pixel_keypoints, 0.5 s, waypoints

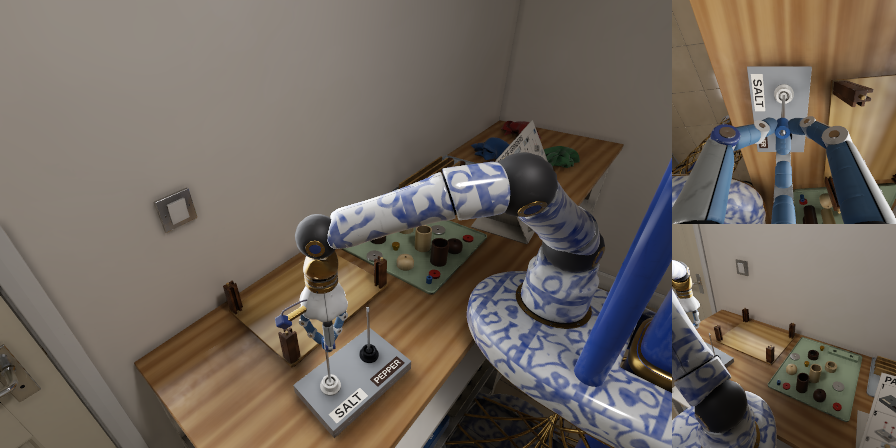R -18 231 777, 5 84 54, -18 -53 83, 11, tips 0 -17 146, 12 6 146, -9 4 146. Base. Camera 812, -6 -82 -56

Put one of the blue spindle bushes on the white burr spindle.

R489647562493712563492700550t500515492i487489491m511491492 B500500500
